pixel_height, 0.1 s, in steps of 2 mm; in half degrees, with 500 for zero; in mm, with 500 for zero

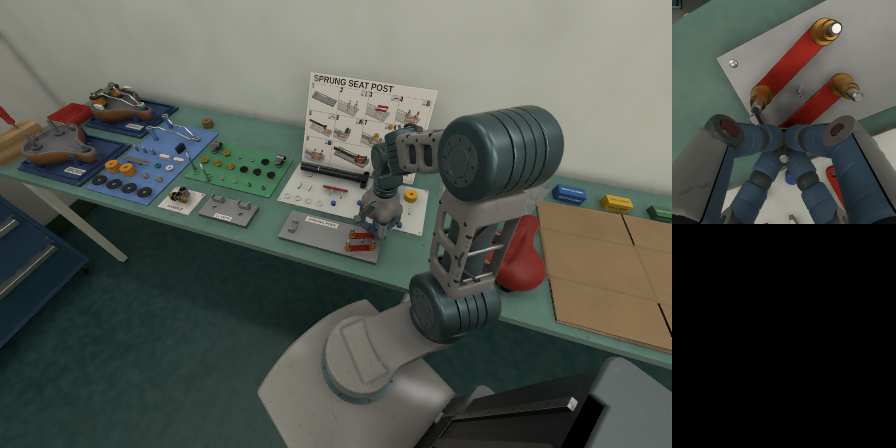R 120 638 473, 0 100 0, -4 0 100, 8, tips 0 -14 156, 13 0 157, 0 13 157, -13 0 157. Camera 1466, 0 79 61, 100 0 0

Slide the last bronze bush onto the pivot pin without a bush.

R376229413500500500505t500497500i503500500m500503500r497500500
